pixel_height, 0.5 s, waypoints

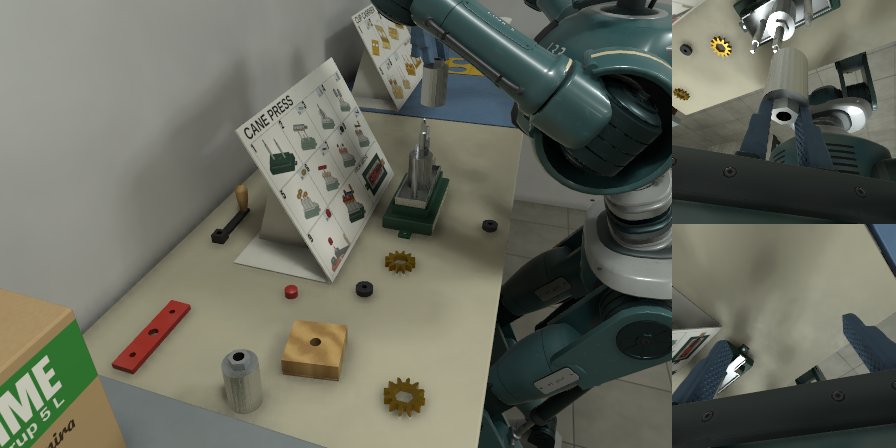R 223 317 1244, 0 100 0, 77 0 64, 110. L 176 258 950, 20 92 -33, 86 0 50, 24. Base. Camera 570, -1 55 84, 100 2 0

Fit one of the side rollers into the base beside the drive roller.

R432046253 L429076264500510500488 B500500500
